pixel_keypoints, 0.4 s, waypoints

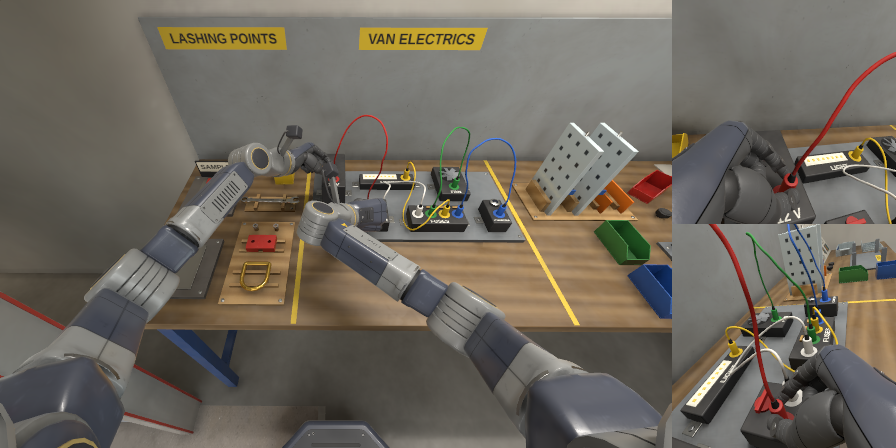R 83 -50 744, 3 -14 99, 100 -4 -4, 3, tips 16 34 124, 16 60 126, 6 44 63, -10 43 57, -22 41 52. L -11 -141 754, 76 40 51, 0 78 -62, 2, tips 15 -37 124, 15 -63 126, 6 -44 63, -10 -43 57, -22 -42 51. Base. Head 0 49. Camera 612, 0 -66 -75

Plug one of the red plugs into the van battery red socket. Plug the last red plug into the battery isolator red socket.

R535479508527473506533473507t501509497i501489496m500500501r500499499l500501499 L458387506495425509495419502t501489497i502512497m500500500r500500500l500500500 E500500
